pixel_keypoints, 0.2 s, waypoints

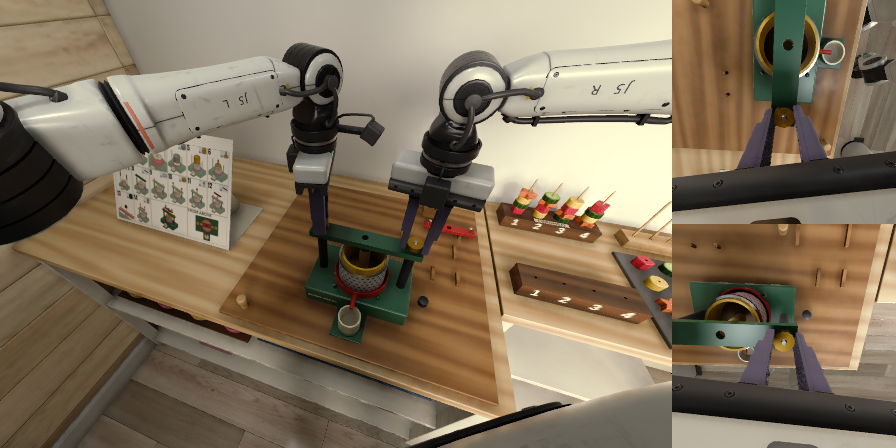R 146 35 450, 0 70 71, 91 29 -29, 28. L -30 -3 490, 0 71 71, -10 70 -71, 27. Base. Head -14 45. Camera 550, 0 -71 -71

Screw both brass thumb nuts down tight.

R596449499570519505586535493 L481419500479505512489488488 B500500500 E501500
